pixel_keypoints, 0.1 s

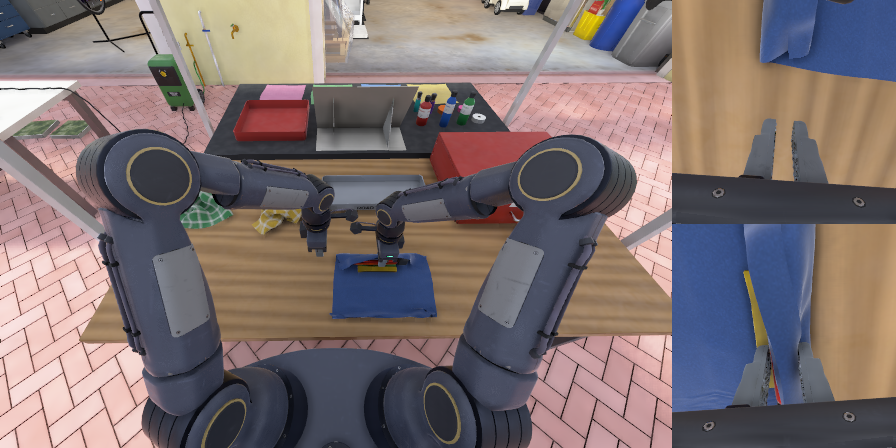R 137 104 751, 0 62 78, 0 -78 62, 23. L -47 74 715, 0 62 78, 0 78 -62, 14. Base. Head 0 52. Camera 693, 0 -62 -78

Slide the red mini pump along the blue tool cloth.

R550518496545560500543546492 B500500500
